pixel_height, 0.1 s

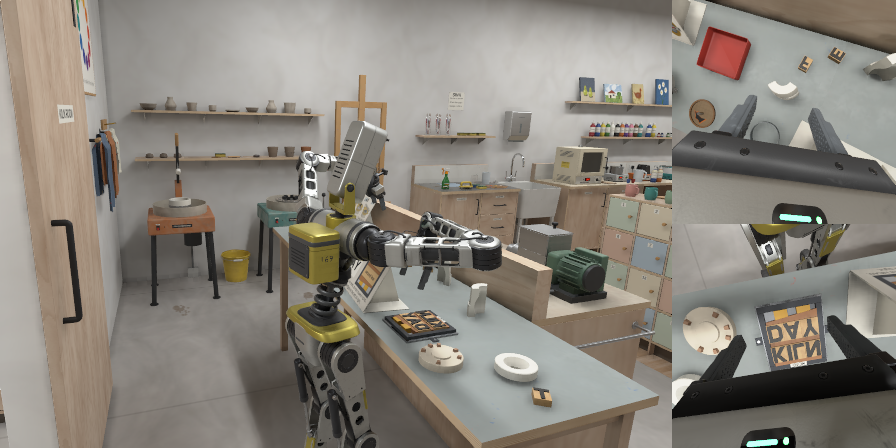R 273 543 1505, -27 96 -2, -38 -8 92, 110. L 212 411 2158, 30 86 42, 48 25 -84, 70. Base. Camera 745, 1 23 97, 100 -2 0

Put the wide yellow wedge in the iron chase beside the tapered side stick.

done
